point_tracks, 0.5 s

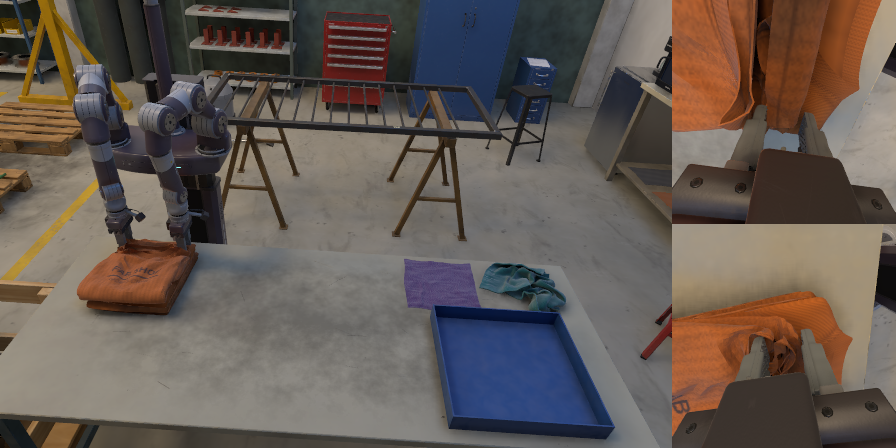R -768 68 1645, -5 81 58, 4 -58 82, 36. L -555 80 1649, -5 81 58, 5 -58 81, 36. Base. Camera 1952, 5 -81 -58
0: (117.7, 214.6, 1.576)
1: (121.8, 246.4, 1.622)
2: (128.3, 237.0, 1.668)
10: (178.8, 218.3, 1.579)
11: (186.2, 240.2, 1.672)
12: (181.3, 249.8, 1.627)
base: (0.000, 0.000, 0.000)

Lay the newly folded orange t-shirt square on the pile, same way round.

0: (123.8, 207.8, 1.617)
1: (127.5, 239.3, 1.662)
2: (134.1, 229.6, 1.711)
10: (183.2, 211.3, 1.619)
11: (190.3, 232.9, 1.714)
12: (185.3, 242.5, 1.665)
